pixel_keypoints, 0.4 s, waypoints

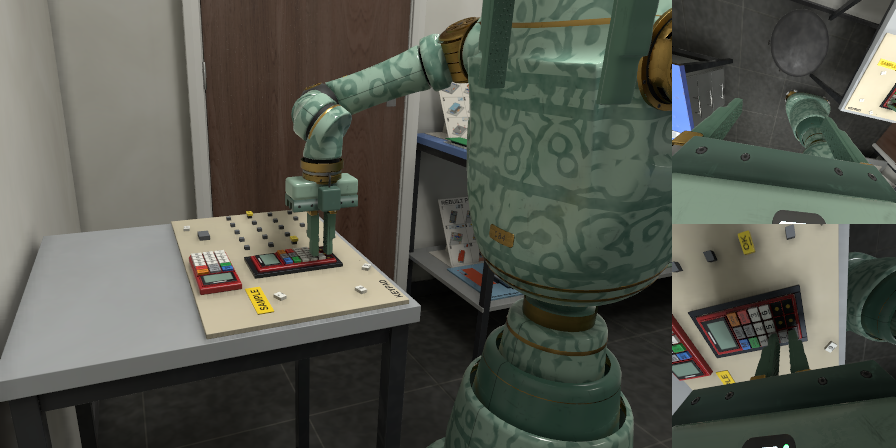R -26 39 900, -2 94 33, 93 -10 36, 14. L 151 -105 380, -2 94 33, -38 -31 87, 110. Base. Camera 372, 2 -95 -33

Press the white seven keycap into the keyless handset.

R485428499479532502489530496 L735082500 B500500500
